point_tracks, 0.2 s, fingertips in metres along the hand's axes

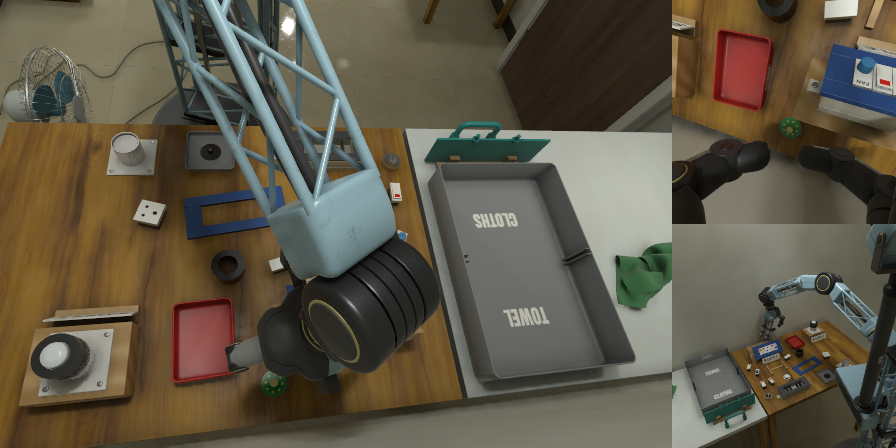R -75 172 534, -37 40 84, 88 -12 45, 24, tips 0 -25 158, 30 122 159, 0 23 160, -30 122 159. Camera 719, 16 -43 -89
0: (307.7, 332.2, 0.434)
1: (265.9, 350.6, 0.524)
2: (295.6, 342.2, 0.544)
3 thumb: (0.000, -0.025, 0.158)
4 index: (0.030, 0.122, 0.159)
5 middle: (0.000, 0.023, 0.160)
6 ring: (-0.030, 0.122, 0.159)

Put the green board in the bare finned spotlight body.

0: (289.8, 355.4, 0.438)
1: (261.2, 367.6, 0.536)
2: (291.8, 362.0, 0.549)
3 thumb: (0.000, -0.024, 0.158)
4 index: (0.030, 0.125, 0.156)
6 ring: (-0.030, 0.125, 0.156)
